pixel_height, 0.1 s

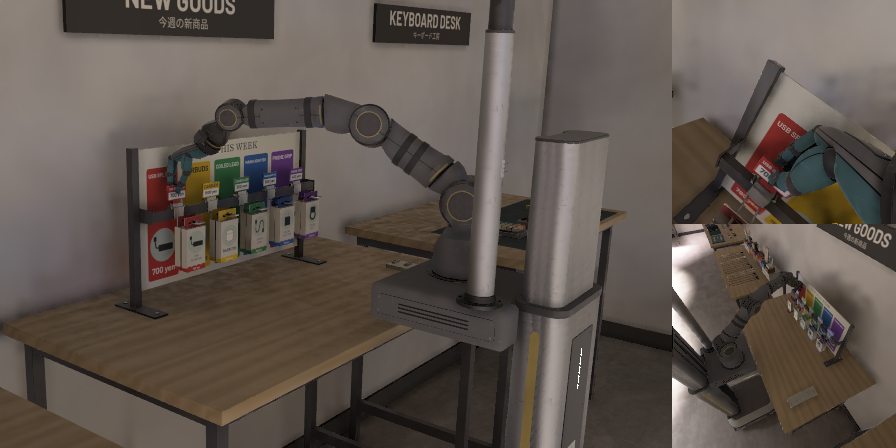R -356 341 1794, -18 97 -17, -84 -6 55, 0, tips 12 32 105, 18 45 106, 3 44 106. Base. Camera 622, 1 22 97, 100 -3 0

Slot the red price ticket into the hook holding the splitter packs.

R175189277500495500499t500505499i500497499m501497498 B500500500
